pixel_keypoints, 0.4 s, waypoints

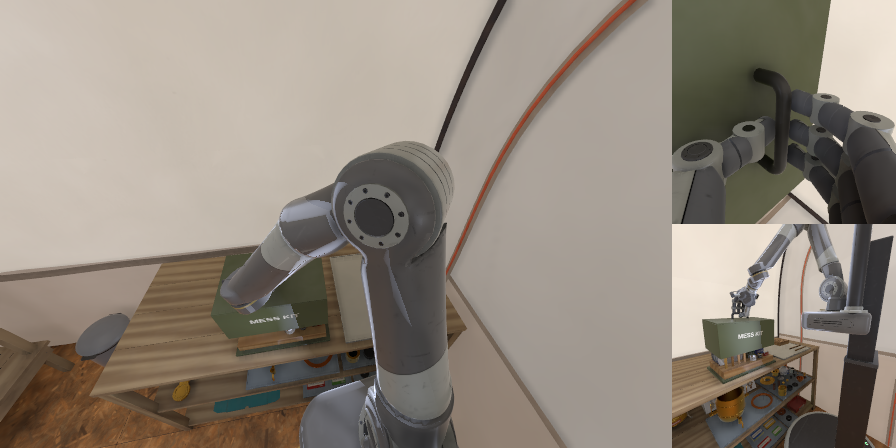R -225 151 760, -12 4 99, -11 -99 3, 7, tips 0 -18 176, 30 12 178, 0 12 178, -30 11 178. Base. Camera 959, 0 -76 -64

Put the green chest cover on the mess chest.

R431596566438587556437580556t500523489i500488495m500490496r500490496 B500500500
